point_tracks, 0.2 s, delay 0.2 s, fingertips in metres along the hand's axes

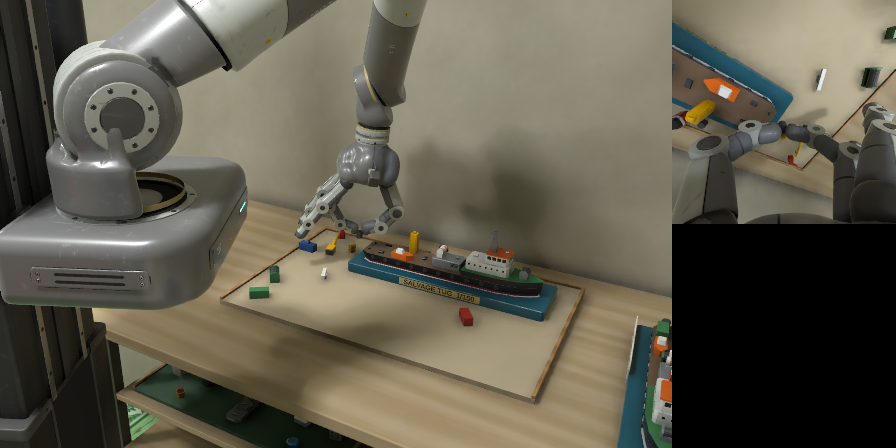R 43 13 1232, -11 91 39, -99 -10 -5, 4, tips 0 -16 158, 30 108 170, 0 12 161, -30 104 172. Base. Camera 567, 1 -92 -39
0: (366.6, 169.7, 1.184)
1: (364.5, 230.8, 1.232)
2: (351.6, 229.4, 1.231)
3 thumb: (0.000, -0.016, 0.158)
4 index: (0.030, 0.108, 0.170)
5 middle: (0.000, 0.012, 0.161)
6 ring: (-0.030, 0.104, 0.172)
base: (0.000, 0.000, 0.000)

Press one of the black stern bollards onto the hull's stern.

0: (383.1, 170.7, 1.202)
1: (379.7, 230.6, 1.250)
2: (369.3, 229.6, 1.249)
3 thumb: (0.000, -0.006, 0.152)
4 index: (0.030, 0.098, 0.175)
5 middle: (0.000, -0.004, 0.151)
6 ring: (-0.030, 0.097, 0.175)
